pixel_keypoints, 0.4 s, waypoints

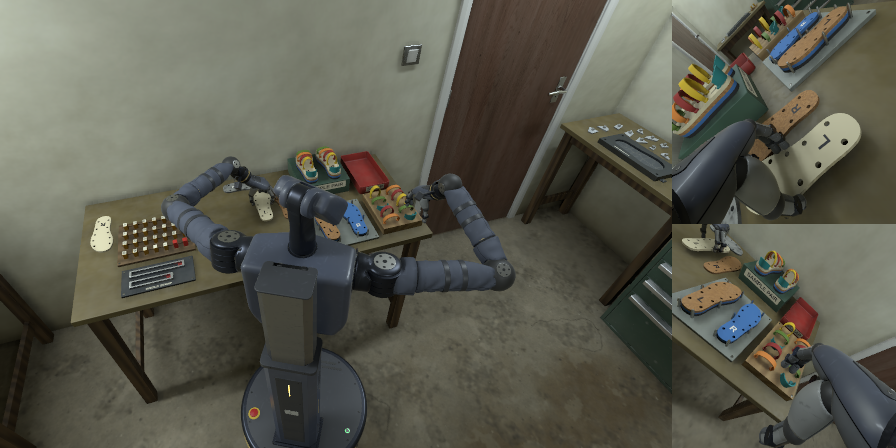R 296 -47 1454, -3 71 70, -44 -64 63, 82, tips 15 -2 124, 24 95 125, 6 95 125, -10 41 66, -21 39 59. L -317 -96 1719, -3 71 70, -97 13 -18, 63, tips 16 -7 124, 24 -84 125, 6 -86 125, -10 -40 60, -21 -39 54. Base. Camera 1143, 4 -71 -70

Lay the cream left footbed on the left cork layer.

R585441500586491502572468497t500500500i500500500m500500500r500500500l500500500 L424420478420455480435453478t500493500i500502500m500505500r499498498l500499498 B500500500
